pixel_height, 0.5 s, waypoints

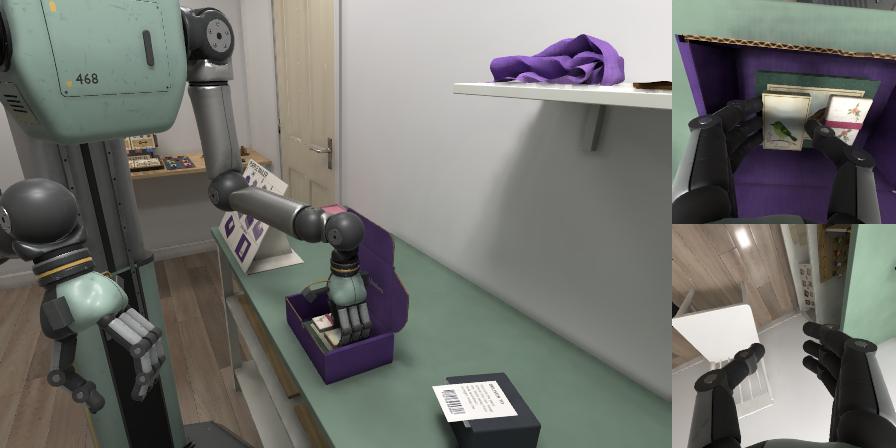R -269 368 396, 35 91 -25, 93 -30 21, 44, tips 0 -32 145, 23 30 147, 0 30 147, -23 30 147. L 15 535 743, 0 100 0, -43 0 90, 48, tips 0 34 145, 23 -32 147, 0 -32 146, -23 -31 146. Base. Camera 591, 0 36 93, 100 1 0

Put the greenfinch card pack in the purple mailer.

R119387223500500500499t500500500i500500500m500500500r500500500 L343334044500500500485t500491498i500505499m500505499r500506499 B501500500
